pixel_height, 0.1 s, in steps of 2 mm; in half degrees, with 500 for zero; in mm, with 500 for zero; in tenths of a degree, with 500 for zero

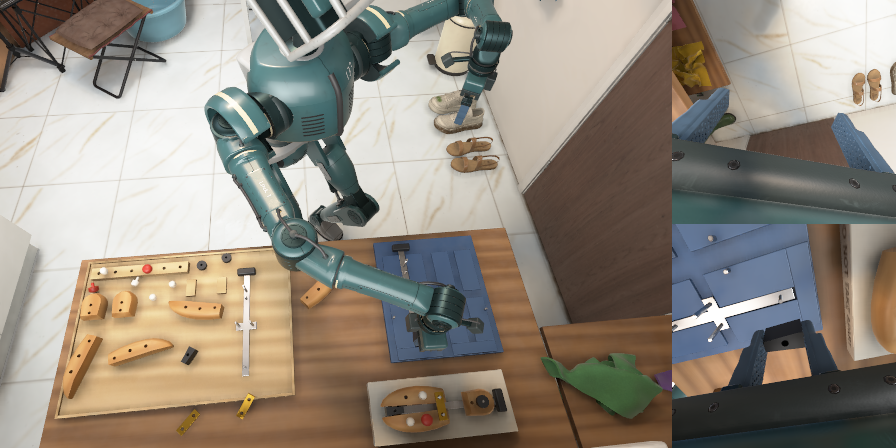R 201 889 192, -4 100 1, 5 1 -100, 37. L 363 775 777, -1 100 0, 39 0 92, 110. Base. Camera 1756, 1 89 46, 100 -2 0

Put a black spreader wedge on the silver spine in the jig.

R421332418499495499464 L464104490500500500500 B500500500
